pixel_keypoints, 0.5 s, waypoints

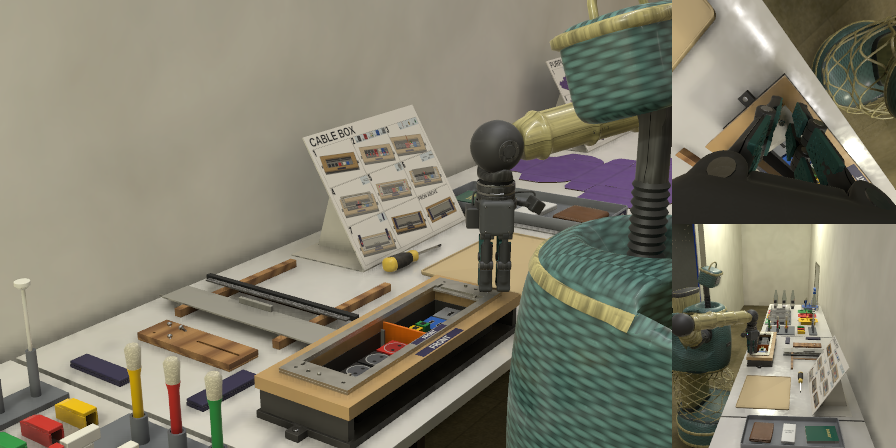R 270 93 1664, 3 95 30, -7 30 -95, 17. Base. Camera 698, -2 -95 -30

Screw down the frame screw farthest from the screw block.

R653477505643574501663580509 B500500500
